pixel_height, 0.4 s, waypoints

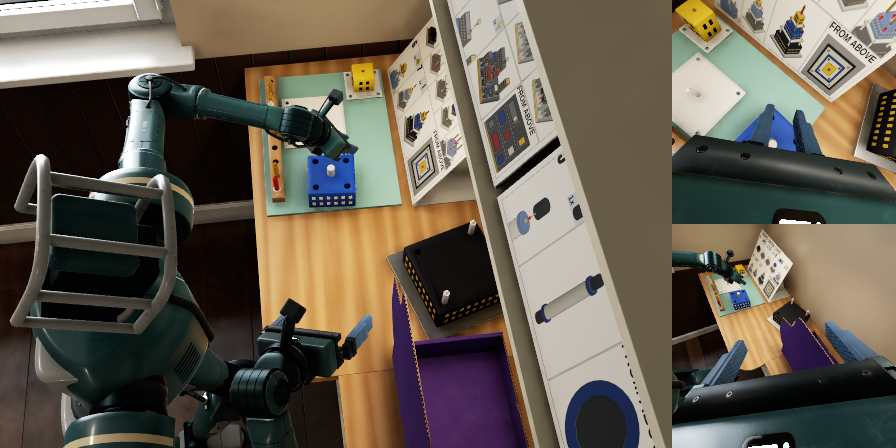R -27 1108 485, 41 56 72, 91 -33 -26, 110. L 4 1468 1072, 50 80 33, 56 -1 -83, 28. Base. Camera 1623, -1 86 51, 100 1 0

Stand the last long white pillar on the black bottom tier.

R328319516500500500500 L296118138499493503500 B500500500
